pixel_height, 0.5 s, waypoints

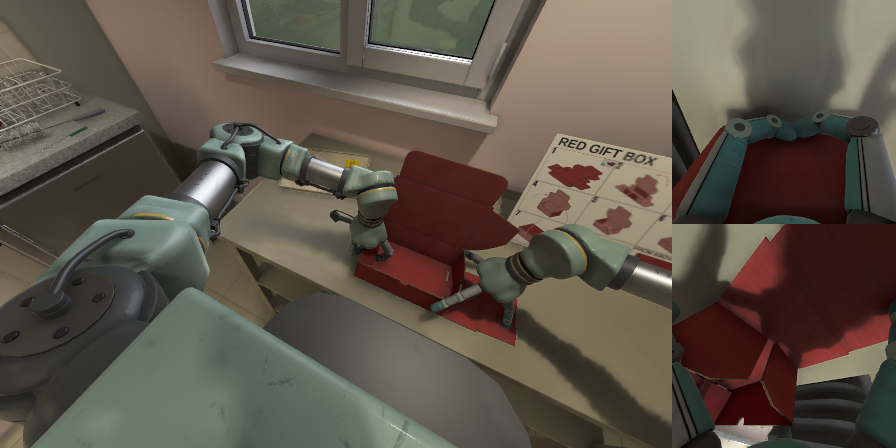R 307 567 228, -31 95 7, -11 3 -99, 142, tips 0 -108 128, 95 55 129, -96 55 128. L 77 574 350, 0 100 0, -9 0 100, 28, tips 0 20 129, 2 8 129, -32 -19 140. Base. Head 27 52. Camera 596, 0 79 62, 100 0 0

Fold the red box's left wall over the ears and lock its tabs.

R459295023502498503500t500498498i497497503m499500499 L363252022499501500488t500498499i487498493m517510492 B500500500
